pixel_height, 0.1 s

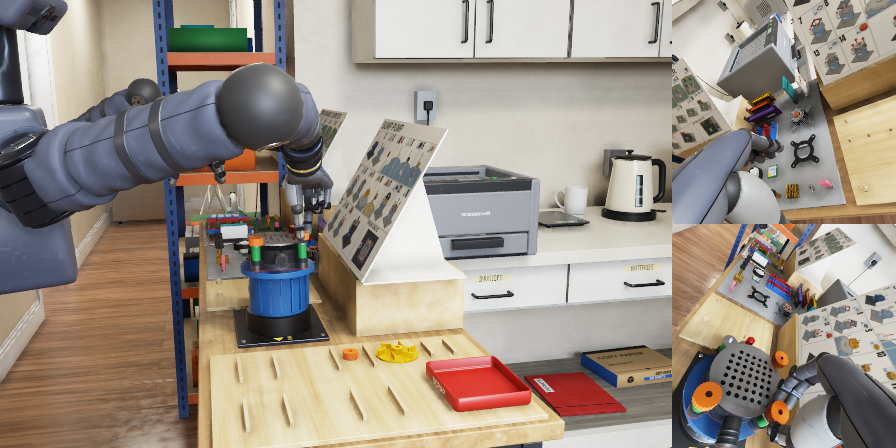R -64 248 1158, 0 100 4, 8 -4 100, 19, tips 15 30 125, 24 63 125, 6 63 125, -10 42 56, -22 41 51. L -321 205 1515, 0 100 0, -85 0 -53, 96, tips 15 12 123, 21 -106 124, 4 -106 125, -13 -107 122, -28 -104 102. Base. Camera 446, 0 20 98, 100 1 0

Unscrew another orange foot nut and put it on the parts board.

R300230197500463500485t501514496i499497499m500495498r500500501l501500500 L196180240500500500500 B500500500
